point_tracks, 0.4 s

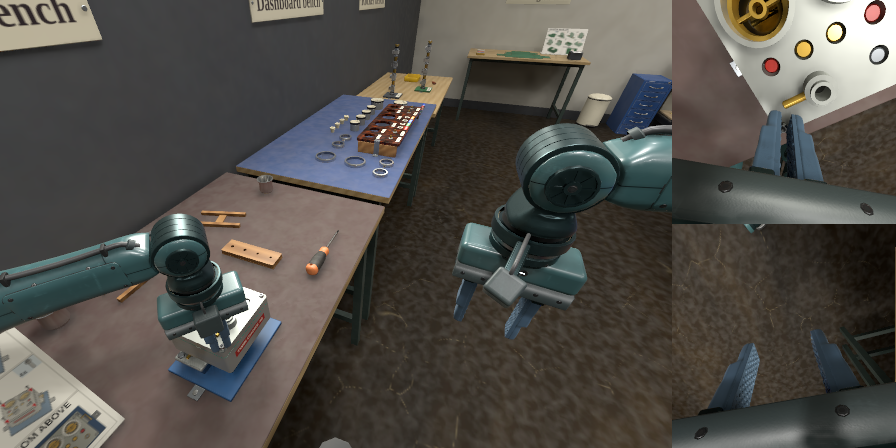R 189 119 384, -1 80 61, -90 -26 33, 50. L -191 192 499, 0 80 60, 89 -28 37, 8. Base. Head 0 37. Camera 590, 0 -80 -60
0: (520.9, 245.7, 0.311)
1: (515.3, 327.5, 0.372)
2: (456.0, 307.0, 0.395)
10: (198.9, 291.5, 0.427)
11: (227.4, 336.3, 0.504)
12: (210.1, 343.4, 0.494)
base: (0.000, 0.000, 0.000)
head: (-0.002, 0.646)

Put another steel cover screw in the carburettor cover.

0: (520.7, 245.6, 0.311)
1: (515.2, 327.4, 0.372)
2: (455.9, 307.0, 0.396)
10: (198.9, 291.4, 0.427)
11: (225.2, 337.2, 0.503)
12: (212.4, 342.4, 0.495)
